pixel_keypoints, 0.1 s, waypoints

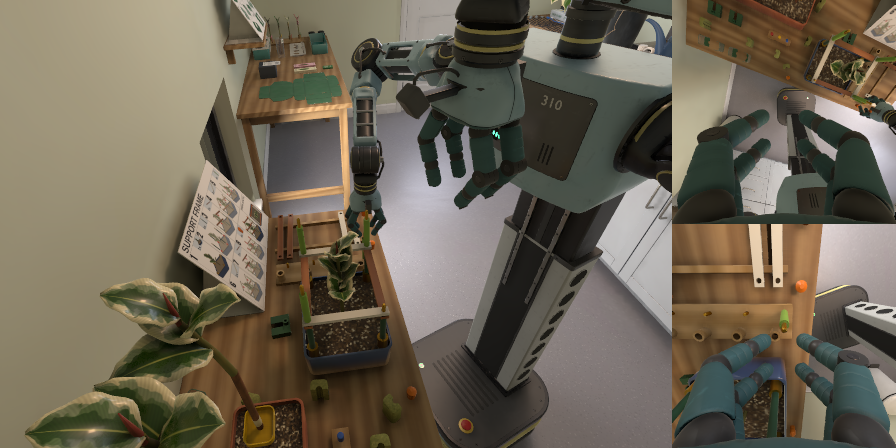R 84 11 1027, 6 76 64, 99 -12 6, 25, tips 19 -21 131, 19 21 131, -19 20 131, -19 -20 131. L 143 -49 414, 6 76 65, -45 -56 70, 30, tips 19 23 131, 19 -23 131, -19 -23 131, -19 23 131. Base. Camera 834, -6 -76 -65

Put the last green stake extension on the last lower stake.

R528470530522520528534518528i500500500m500500500r500501500 L644273501610421497637449505t500500499i500500500m500500500r500500500 B500500500
